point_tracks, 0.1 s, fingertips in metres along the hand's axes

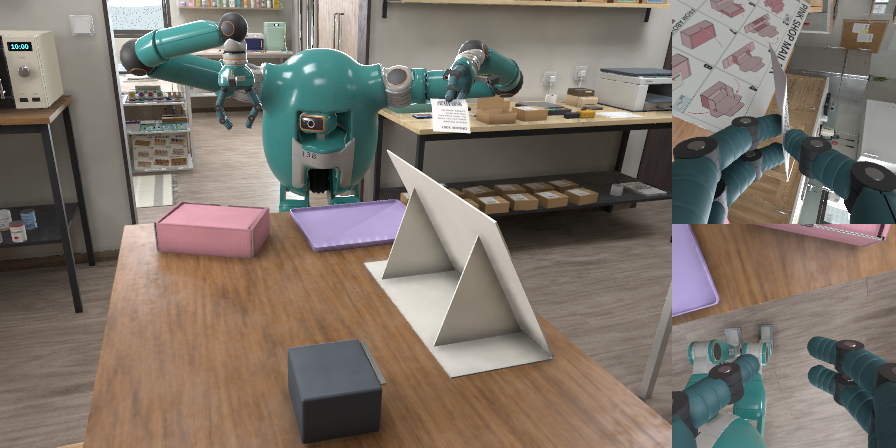R -256 -267 1402, -1 93 38, -100 2 -9, 34, tips 0 -26 145, 12 25 147, -12 25 147. L 248 -270 1161, -39 63 -67, -10 -75 -65, 0, tips 0 8 145, 12 -7 146, -12 -5 146. Base. Camera 545, 2 -93 -38
0: (235.0, 74.7, 1.357)
1: (248.1, 121.6, 1.405)
2: (227.4, 121.8, 1.400)
3 thumb: (0.000, -0.026, 0.145)
4 index: (0.012, 0.025, 0.147)
5 middle: (-0.012, 0.025, 0.147)
10: (461.4, 74.5, 1.242)
11: (449.0, 95.0, 1.155)
12: (448.6, 103.2, 1.168)
13 thumb: (0.000, 0.008, 0.145)
14 index: (0.012, -0.007, 0.146)
15 middle: (-0.012, -0.005, 0.146)
base: (0.000, 0.000, 0.000)

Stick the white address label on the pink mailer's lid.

0: (235.4, 74.4, 1.358)
1: (248.4, 121.4, 1.405)
2: (227.6, 121.5, 1.400)
3 thumb: (0.000, -0.026, 0.146)
4 index: (0.012, 0.024, 0.146)
10: (461.8, 74.3, 1.242)
11: (449.3, 94.7, 1.155)
12: (448.9, 103.0, 1.169)
13 thumb: (0.000, 0.001, 0.142)
14 index: (0.012, -0.003, 0.144)
15 middle: (-0.012, 0.001, 0.144)
base: (0.013, -0.021, -0.010)
